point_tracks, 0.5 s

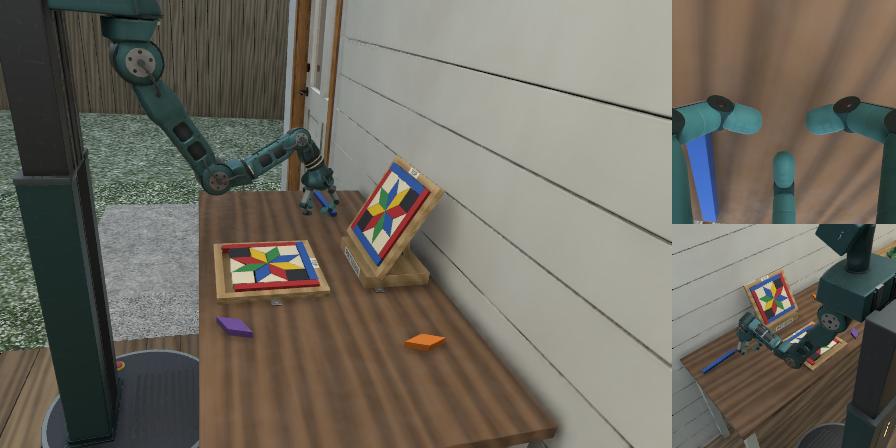R -70 -38 1442, -12 88 47, -99 -12 -4, 38, tips 0 -27 137, 23 13 136, -23 13 136. Base. Camera 1431, 9 -90 -42
0: (317.0, 176.2, 1.386)
1: (322.0, 212.2, 1.443)
2: (304.0, 210.1, 1.441)
3: (0.000, -0.027, 0.137)
4: (0.023, 0.013, 0.136)
5: (-0.023, 0.013, 0.136)
base: (0.000, 0.000, 0.000)

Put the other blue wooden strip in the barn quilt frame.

0: (324.1, 167.5, 1.521)
1: (329.1, 200.3, 1.581)
2: (312.9, 200.7, 1.563)
